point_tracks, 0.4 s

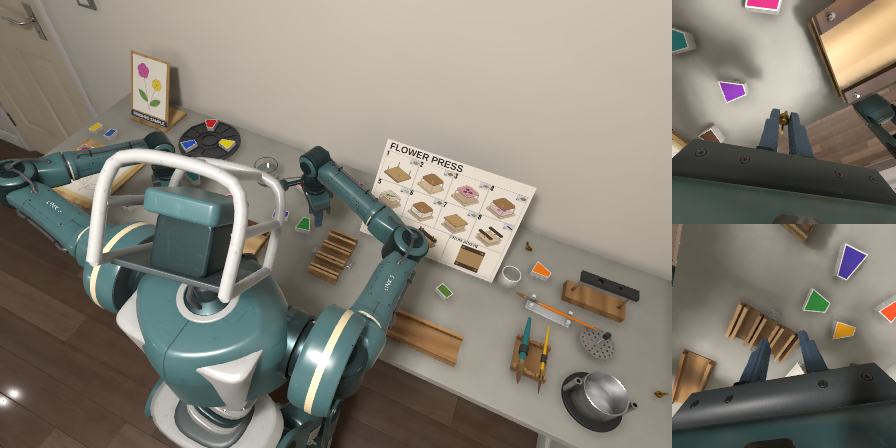R -57 -22 1171, -4 62 79, -34 -75 57, 40. L -451 -60 1202, -5 63 78, 35 74 -57, 14. Base. Camera 1046, 4 -62 -78
0: (314.4, 185.9, 1.077)
1: (317.9, 223.3, 1.154)
2: (311.3, 207.6, 1.188)
10: (167.4, 171.9, 1.109)
11: (179.0, 206.3, 1.192)
12: (177.4, 197.9, 1.212)
base: (0.000, 0.000, 0.000)

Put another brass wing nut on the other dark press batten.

0: (314.2, 185.9, 1.077)
1: (317.7, 223.3, 1.154)
2: (311.1, 207.5, 1.188)
10: (167.2, 171.9, 1.109)
11: (178.5, 204.6, 1.196)
12: (177.5, 199.6, 1.208)
base: (0.020, -0.057, 0.000)
